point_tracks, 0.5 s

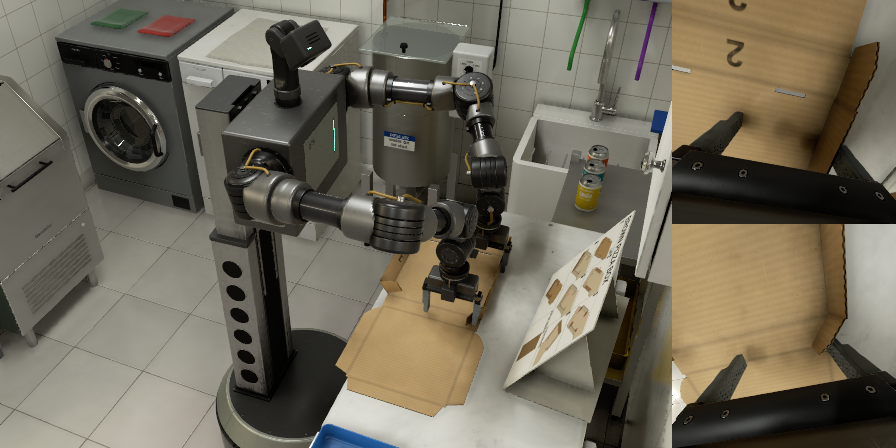R 278 214 1761, 4 79 62, 91 22 -34, 110. L 387 99 1931, 1 78 62, 91 25 -33, 109. Base. Camera 1290, -3 -79 -61
0: (452.6, 274.7, 1.687)
1: (424.0, 304.5, 1.783)
2: (475.8, 318.5, 1.739)
10: (485.6, 225.2, 1.856)
11: (504.3, 266.9, 1.910)
12: (457.0, 254.1, 1.953)
base: (0.000, 0.000, 0.000)

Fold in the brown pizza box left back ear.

0: (448.1, 265.1, 1.726)
1: (420.2, 294.7, 1.822)
2: (470.6, 308.3, 1.779)
10: (483.6, 228.1, 1.864)
11: (503.8, 269.4, 1.915)
12: (456.3, 257.5, 1.960)
